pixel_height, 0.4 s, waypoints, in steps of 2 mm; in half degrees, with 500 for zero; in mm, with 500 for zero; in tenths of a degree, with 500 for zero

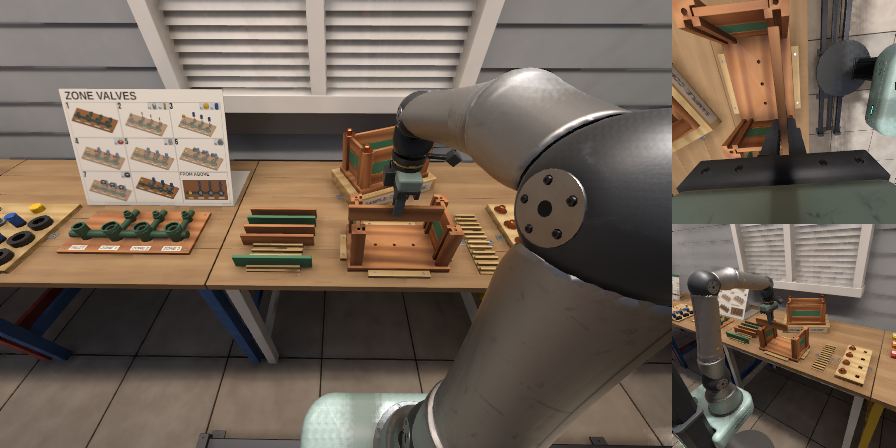R 147 401 454, 0 100 0, -2 0 -100, 10. Base. Camera 1446, 0 71 71, 100 0 0

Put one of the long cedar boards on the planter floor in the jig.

R411214514500500499490 B500500500
